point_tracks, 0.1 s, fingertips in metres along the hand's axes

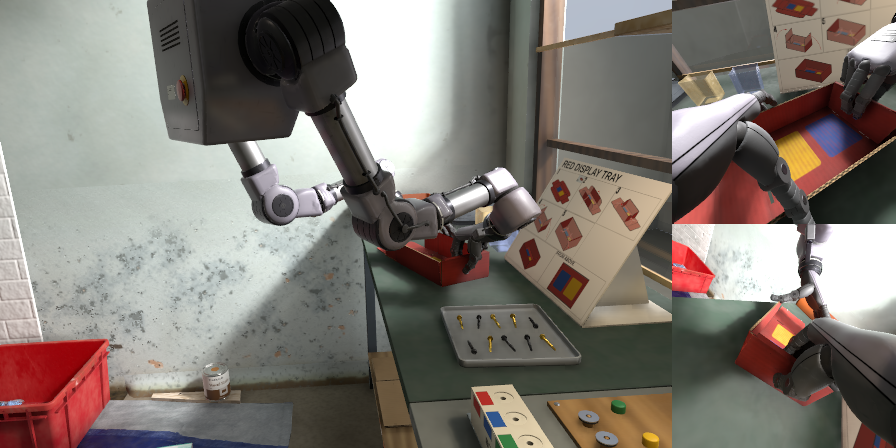R 305 103 1204, -6 89 44, -41 -43 81, 9, tips 16 37 122, 22 62 125, 5 61 125, -12 43 54, -28 40 51. L 237 59 1345, 16 96 -21, -97 11 -21, 96, tips 15 38 106, 29 -132 104, 5 -133 105, -19 -133 101, -45 -127 78. Base. Camera 450, -5 -97 -25
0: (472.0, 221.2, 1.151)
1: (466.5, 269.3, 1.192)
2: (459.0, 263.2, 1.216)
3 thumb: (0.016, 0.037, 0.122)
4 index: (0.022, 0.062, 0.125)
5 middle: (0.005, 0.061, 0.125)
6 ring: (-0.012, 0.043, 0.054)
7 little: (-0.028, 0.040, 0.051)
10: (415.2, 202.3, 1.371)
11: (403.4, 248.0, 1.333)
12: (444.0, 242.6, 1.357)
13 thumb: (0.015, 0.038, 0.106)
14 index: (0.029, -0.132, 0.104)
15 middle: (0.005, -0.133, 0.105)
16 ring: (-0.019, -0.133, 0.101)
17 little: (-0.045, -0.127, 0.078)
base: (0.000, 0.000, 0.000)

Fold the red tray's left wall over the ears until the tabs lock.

0: (470.3, 231.5, 1.156)
1: (462.2, 278.8, 1.196)
2: (457.1, 274.6, 1.213)
3 thumb: (0.016, 0.043, 0.120)
4 index: (0.022, 0.056, 0.123)
5 middle: (0.005, 0.055, 0.123)
6 ring: (-0.012, 0.043, 0.056)
10: (412.8, 208.5, 1.372)
11: (401.0, 253.9, 1.331)
12: (441.9, 248.6, 1.354)
13 thumb: (0.008, 0.031, 0.110)
17 little: (-0.045, -0.125, 0.080)
